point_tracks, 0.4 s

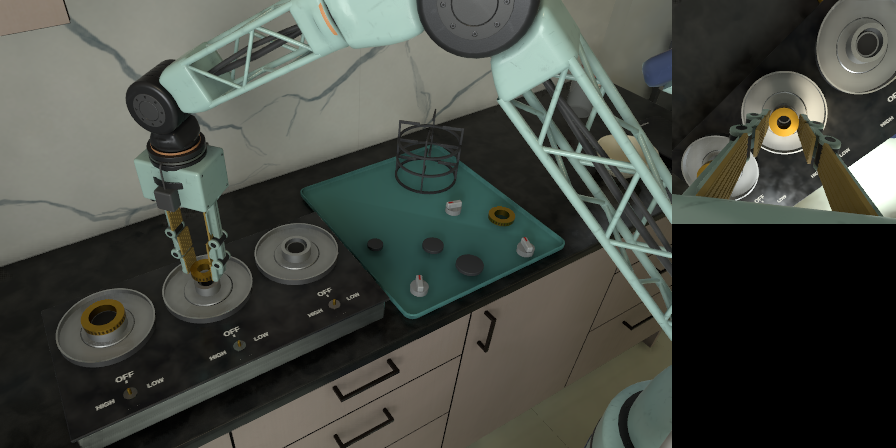R -246 71 1052, 1 76 65, 94 22 -27, 49. Camera 1737, -1 -76 -65
0: (190.6, 211.2, 0.974)
1: (185.6, 257.0, 1.061)
2: (218.1, 265.8, 1.043)

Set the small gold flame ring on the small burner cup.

0: (191.9, 217.2, 0.982)
1: (189.2, 262.8, 1.068)
2: (217.0, 270.4, 1.052)
